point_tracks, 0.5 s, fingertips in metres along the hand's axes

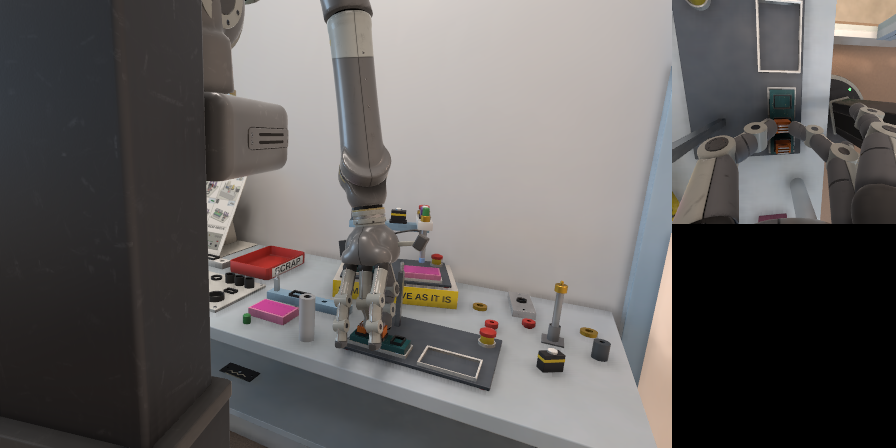R 80 175 755, 11 99 2, -49 7 -87, 14, tips 0 -21 174, 30 94 176, 0 16 176, -30 95 176. Base. Camera 385, 4 -98 -21
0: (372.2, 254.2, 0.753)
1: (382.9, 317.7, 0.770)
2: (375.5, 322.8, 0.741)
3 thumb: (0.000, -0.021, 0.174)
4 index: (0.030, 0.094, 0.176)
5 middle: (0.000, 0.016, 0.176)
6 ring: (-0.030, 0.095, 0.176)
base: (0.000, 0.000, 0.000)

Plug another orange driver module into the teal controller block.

0: (371.6, 256.8, 0.755)
1: (380.7, 321.2, 0.765)
2: (376.3, 324.3, 0.748)
3 thumb: (0.000, -0.007, 0.169)
5 middle: (0.000, -0.009, 0.164)
